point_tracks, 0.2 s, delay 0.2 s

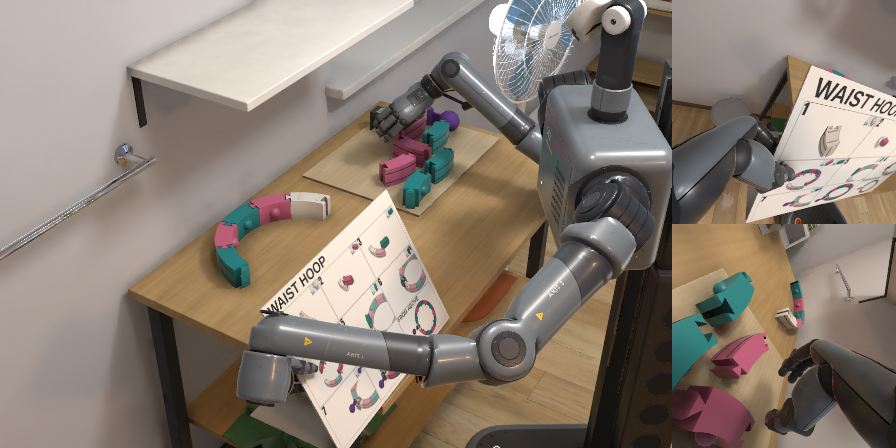R 148 -233 2265, -37 46 81, -73 40 -56, 50, tips 17 13 124, 27 80 125, 6 80 125, -16 80 121. L -50 242 1513, 68 9 73, 73 -18 -66, 0, tips 17 -39 124, 24 -52 125, 6 -53 124, -13 -53 121. Camera 1205, -2 -82 -57
0: (415.4, 102.8, 2.168)
1: (403.9, 125.1, 2.284)
2: (384.4, 134.7, 2.245)
3: (0.017, 0.013, 0.124)
4: (0.027, 0.080, 0.125)
5: (0.006, 0.080, 0.125)
6: (-0.016, 0.080, 0.121)
10: (251.4, 370.3, 1.425)
11: (309.2, 367.6, 1.506)
12: (300.7, 368.5, 1.519)
13: (0.017, -0.039, 0.124)
14: (0.024, -0.052, 0.125)
15: (0.006, -0.053, 0.124)
16: (-0.013, -0.053, 0.121)

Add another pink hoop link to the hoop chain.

0: (428.2, 104.1, 2.208)
1: (414.6, 123.7, 2.326)
2: (395.7, 133.2, 2.287)
3: (0.017, 0.012, 0.124)
10: (251.4, 370.2, 1.425)
11: (309.3, 367.5, 1.506)
12: (300.8, 368.4, 1.519)
13: (0.023, -0.071, 0.108)
14: (0.022, -0.030, 0.115)
15: (0.006, -0.046, 0.121)
16: (-0.013, -0.048, 0.118)
